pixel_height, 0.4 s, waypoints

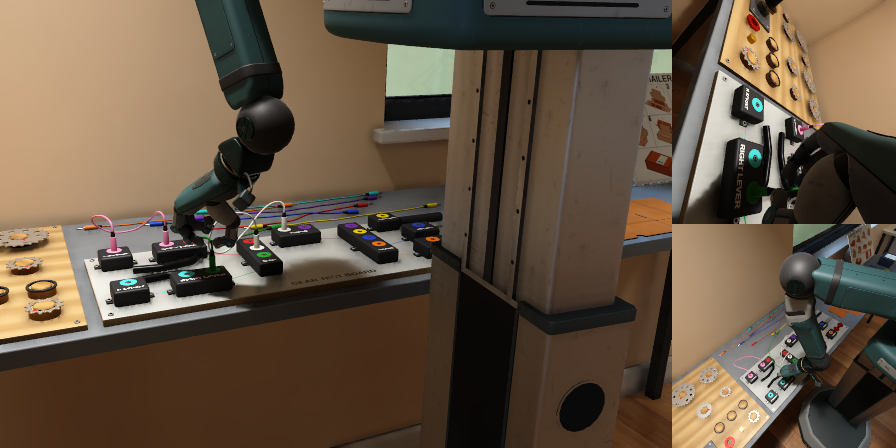R -183 351 970, 9 94 33, -96 0 27, 6, tips 18 32 107, 18 62 108, 7 43 75. Base. Camera 426, 1 31 95, 100 -2 0

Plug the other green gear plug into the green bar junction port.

R207193148504507507501t500499500i500500500m499500500 B500500500
